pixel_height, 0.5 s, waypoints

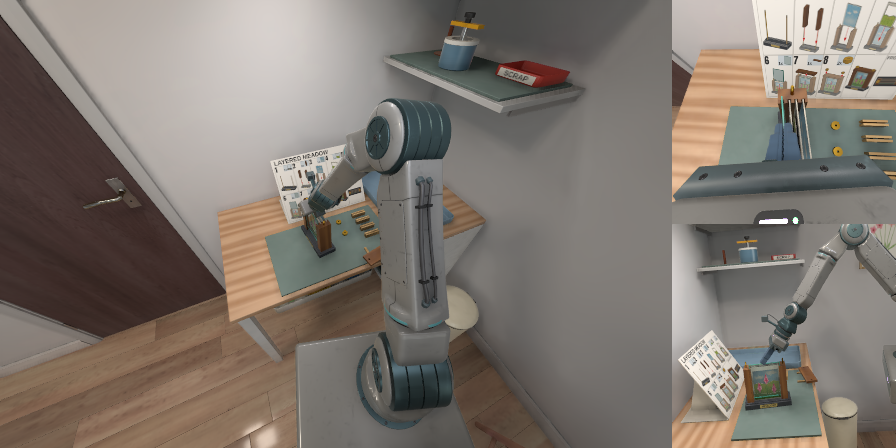R -98 602 618, -30 79 54, 87 -1 50, 1. Camera 810, 0 74 67, 100 0 0

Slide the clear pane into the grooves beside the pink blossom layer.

R310212190500500500499
